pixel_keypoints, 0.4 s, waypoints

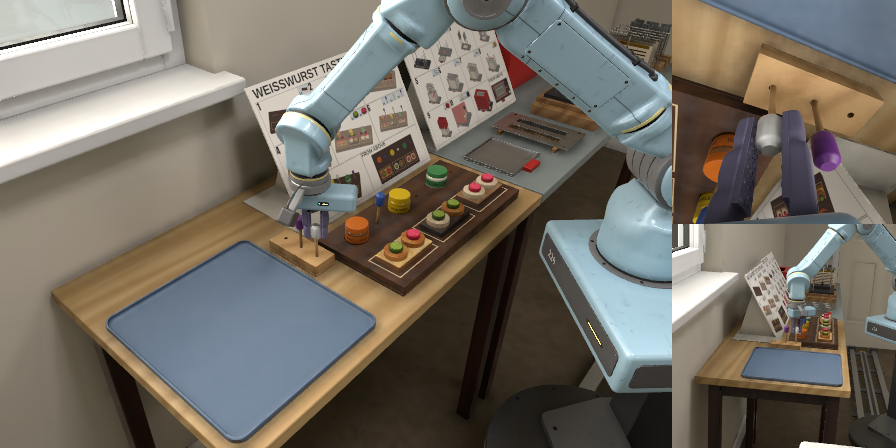R -43 10 971, 0 82 57, -99 -7 9, 17. Camera 647, 0 -82 -57

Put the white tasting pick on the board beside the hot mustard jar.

R473399487484492488466491488
